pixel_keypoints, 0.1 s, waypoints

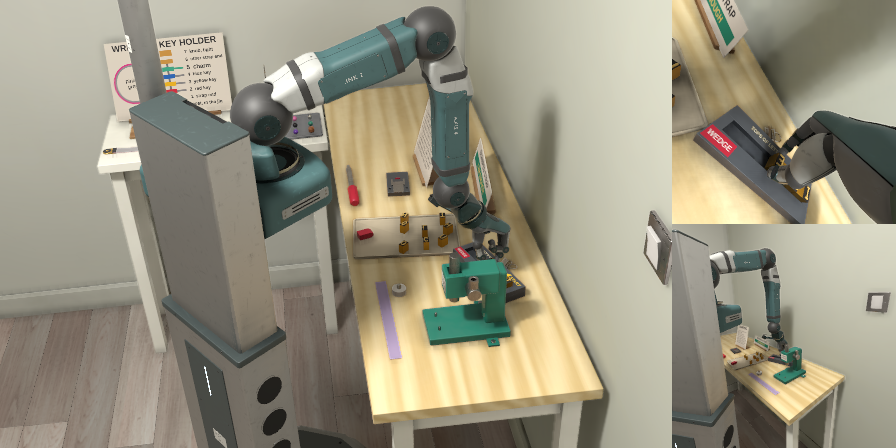R 346 81 1981, 4 88 47, 92 -22 33, 8, tips 15 31 125, 15 64 126, 7 44 68. Base. Camera 1275, -7 -82 -57

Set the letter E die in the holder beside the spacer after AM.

R651484500648556501655553499t500505499i500495499m500500500 B499500500
